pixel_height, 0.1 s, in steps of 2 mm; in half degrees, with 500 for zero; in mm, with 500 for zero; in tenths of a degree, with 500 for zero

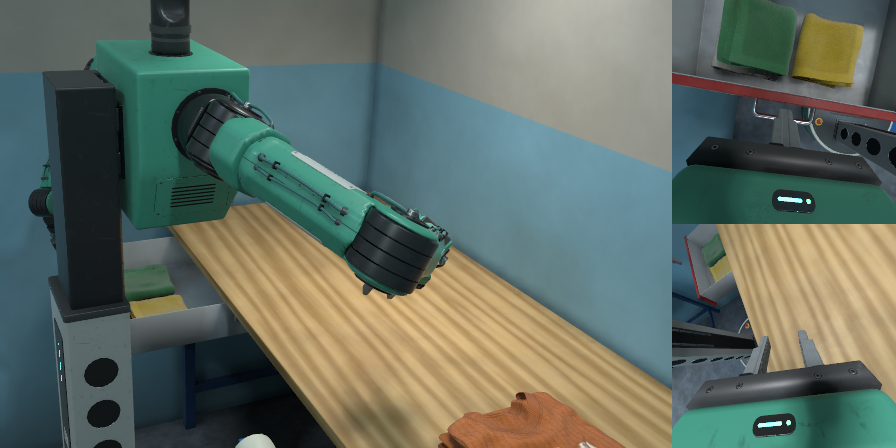R 130 689 1376, -31 77 56, 95 22 21, 42. L -592 886 1811, 35 91 21, 46 2 -89, 0. Base. Camera 1696, 2 37 93, 100 -6 0

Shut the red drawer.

R378289503500500500500 L085267404499500498501 B500500500
